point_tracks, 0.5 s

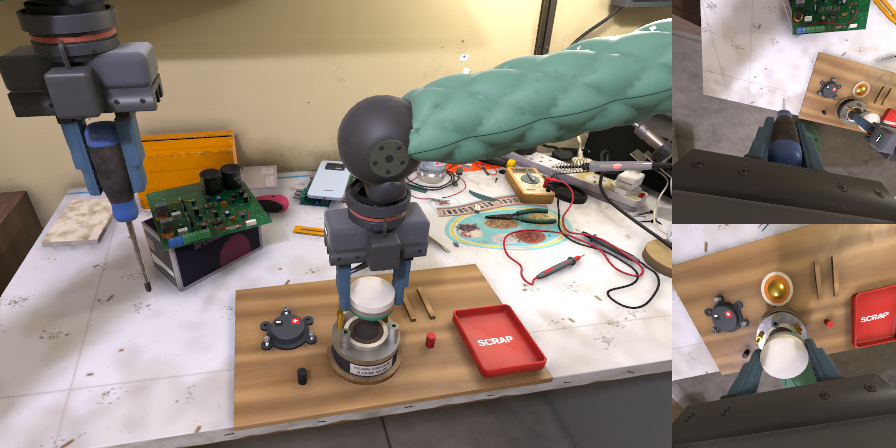R 44 90 564, -1 83 56, 99 -9 15, 57. L -214 -44 439, -1 83 55, 98 -9 15, 29. Camera 1261, 1 -83 -56
0: (375.6, 214.3, 0.497)
1: (339.8, 298.4, 0.559)
2: (399.7, 291.4, 0.570)
10: (77.9, 48.8, 0.372)
11: (141.9, 176.0, 0.443)
12: (88.7, 179.8, 0.435)

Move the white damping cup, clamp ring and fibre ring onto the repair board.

0: (440.5, 189.2, 0.544)
1: (404.1, 269.1, 0.606)
2: (452.2, 263.8, 0.616)
10: (79.3, 48.4, 0.373)
11: (127.4, 176.6, 0.441)
12: (105.7, 178.1, 0.438)
